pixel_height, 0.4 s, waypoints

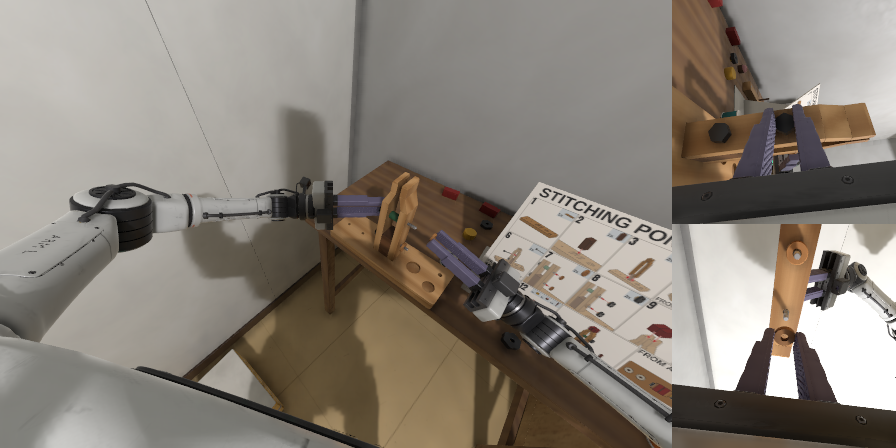R 225 396 318, -69 -28 67, -70 0 -72, 25. L 111 396 431, 100 1 2, 1 -100 -1, 22. Base. Head 15 47. Camera 560, 0 73 68, 100 0 0

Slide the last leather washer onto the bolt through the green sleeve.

R423232165498500498476 L378205164500500500478 B500500500 E500500
